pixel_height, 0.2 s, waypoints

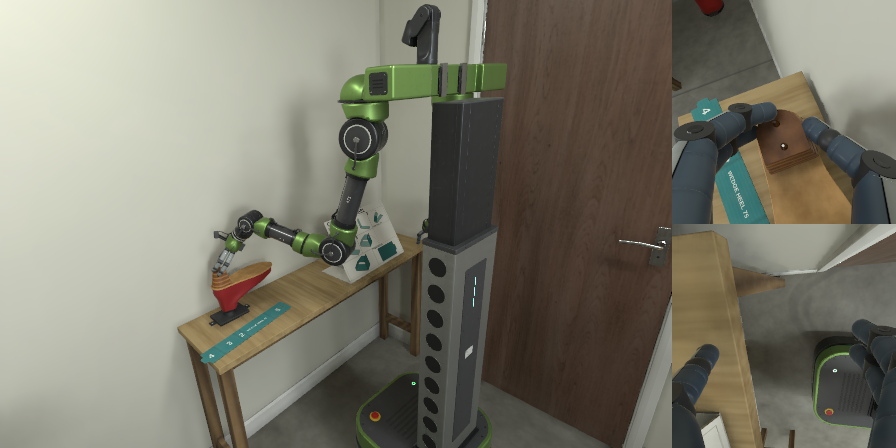R 444 803 1710, 0 99 16, 72 11 -69, 113, tips 0 -66 146, 12 64 147, -12 64 147. L -490 615 1206, -57 74 -35, -36 16 92, 29, tips 0 24 145, 12 -14 144, -12 -29 147. Base. Camera 830, -2 36 93, 100 6 0

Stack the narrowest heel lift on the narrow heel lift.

R427242043503497498484t500510499i500490499m500490499 L216267217500500500506t500503501i500494501m500498500
